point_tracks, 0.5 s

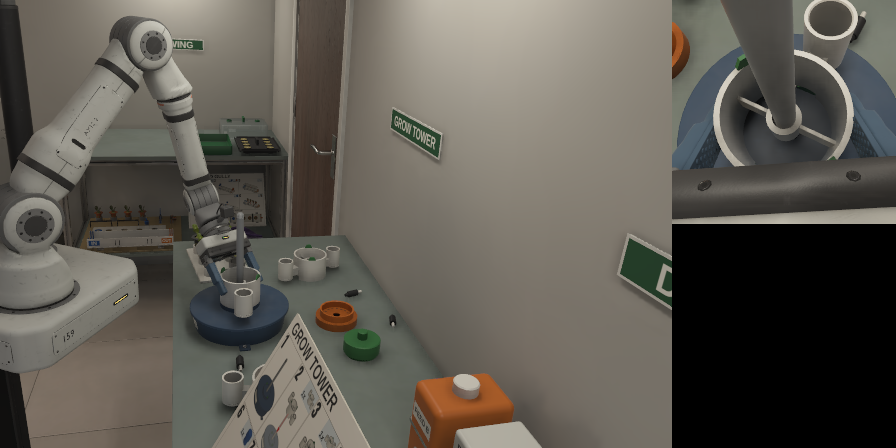R -215 134 1319, 45 87 -22, -72 21 -66, 87. Base. Camera 1509, 6 -93 -36
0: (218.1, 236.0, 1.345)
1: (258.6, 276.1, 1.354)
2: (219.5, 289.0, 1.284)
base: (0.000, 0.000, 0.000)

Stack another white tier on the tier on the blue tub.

0: (218.1, 235.8, 1.345)
1: (261.4, 275.0, 1.360)
2: (216.4, 289.8, 1.279)
